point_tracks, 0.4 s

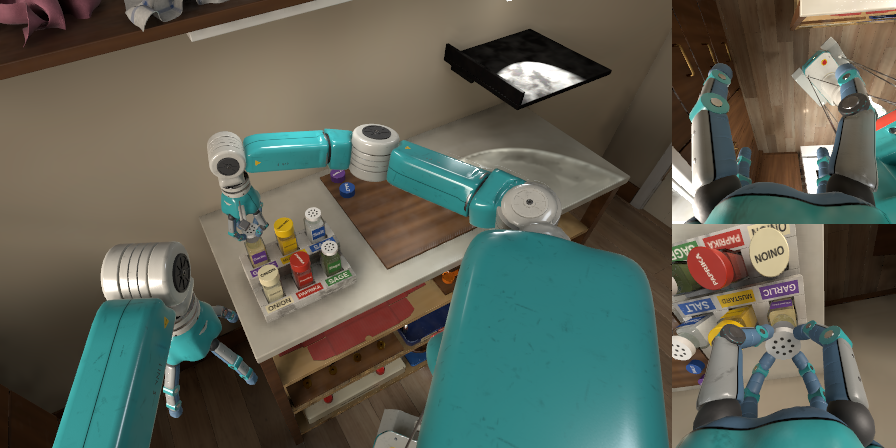R -197 10 961, 5 66 75, -87 -34 35, 33, tips 0 -24 123, 23 0 123, 0 22 122, -24 0 123. L -185 194 604, 5 66 75, 36 -71 60, 126, tips 0 73 123, 73 0 123, 0 -73 123, -73 0 123. Base. Camera 1659, -5 -66 -75
0: (236.5, 189.6, 0.871)
1: (257.7, 231.5, 0.952)
2: (239.1, 223.6, 0.971)
3: (0.000, -0.024, 0.123)
4: (0.023, 0.000, 0.123)
5: (0.000, 0.022, 0.122)
6: (-0.024, 0.000, 0.123)
10: (177.2, 317.4, 0.514)
11: (231.2, 315.9, 0.648)
12: (174.7, 409.0, 0.560)
13: (0.000, 0.073, 0.123)
14: (0.073, 0.000, 0.123)
15: (0.000, -0.073, 0.123)
16: (-0.073, 0.000, 0.123)
base: (0.000, 0.000, 0.000)

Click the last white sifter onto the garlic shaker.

0: (237.2, 192.3, 0.875)
1: (255.7, 232.7, 0.959)
2: (242.4, 227.0, 0.972)
3: (0.000, -0.011, 0.117)
4: (0.008, 0.001, 0.116)
5: (0.000, 0.003, 0.113)
6: (-0.007, 0.001, 0.116)
10: (177.3, 317.5, 0.514)
11: (231.3, 316.0, 0.648)
12: (174.7, 409.1, 0.559)
